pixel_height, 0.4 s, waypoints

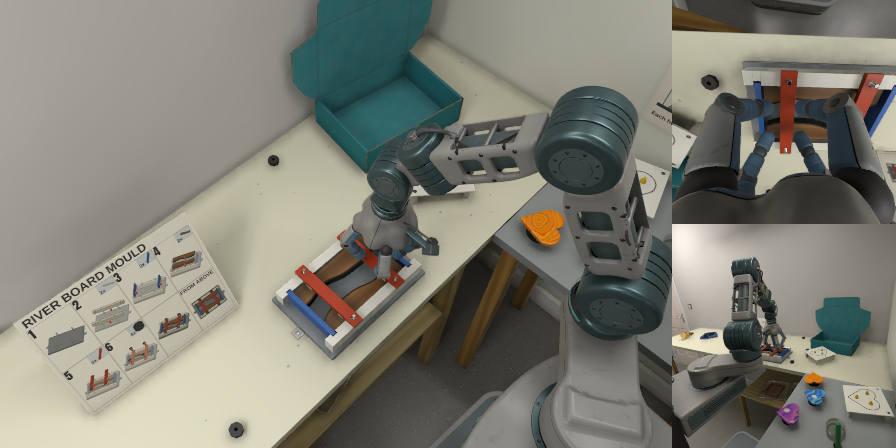R 74 968 582, -5 100 5, -100 -4 -2, 47, tips 0 -33 158, 33 0 158, 0 33 158, -33 0 158. Base. Camera 1049, -1 83 56, 100 1 0

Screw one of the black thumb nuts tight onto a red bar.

R401234105525484511482t500511497i486500496m500487496r514500496 B500500500
